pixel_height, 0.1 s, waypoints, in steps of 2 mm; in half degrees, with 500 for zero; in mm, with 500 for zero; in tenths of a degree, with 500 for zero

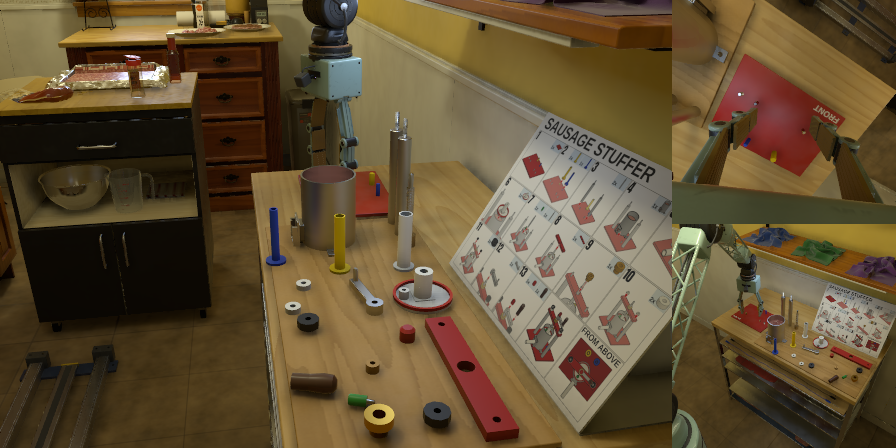R -11 439 1283, 0 100 0, -53 0 85, 104. Base. Camera 1378, 0 41 91, 100 1 0

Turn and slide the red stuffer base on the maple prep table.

R333166470500504499507 B500499500
